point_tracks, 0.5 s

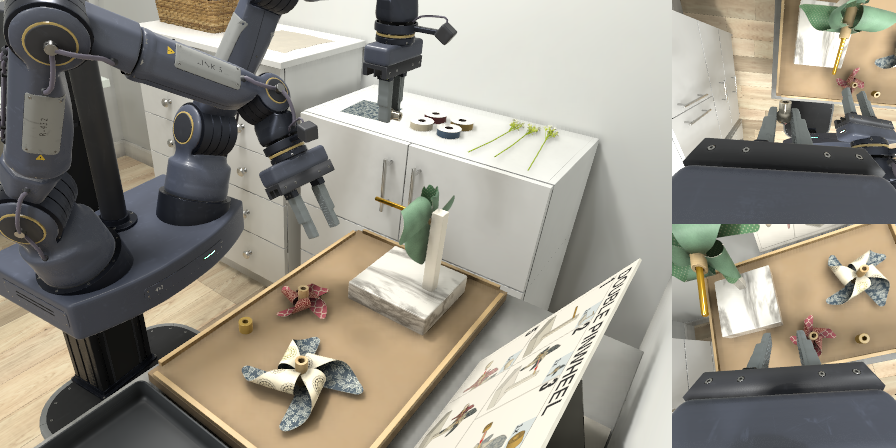R -23 2 878, 42 90 12, -72 41 -56, 36. L 93 -194 928, -3 86 51, -61 39 -69, 19. Base. Camera 600, 3 -86 -51
0: (289.7, 157.7, 0.863)
1: (333.1, 217.4, 0.893)
2: (308.2, 231.3, 0.862)
10: (393.9, 40.7, 0.866)
11: (382.0, 114.7, 0.914)
12: (394.3, 109.1, 0.941)
base: (0.000, 0.000, 0.000)

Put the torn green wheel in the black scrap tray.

0: (300.0, 147.4, 0.920)
1: (353.8, 194.1, 0.921)
2: (332.9, 206.4, 0.885)
10: (393.9, 40.7, 0.867)
11: (385.1, 113.2, 0.921)
12: (391.3, 110.4, 0.935)
base: (0.000, 0.000, 0.001)
